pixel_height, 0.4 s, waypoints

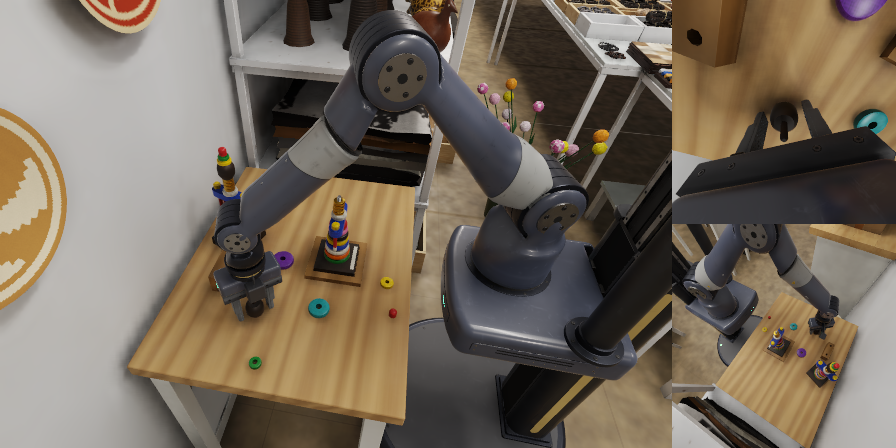R -146 659 457, 0 100 0, 87 0 49, 51. Base. Camera 677, 2 68 73, 100 -2 0

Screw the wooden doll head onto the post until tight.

R253306020500500500474 B500500500
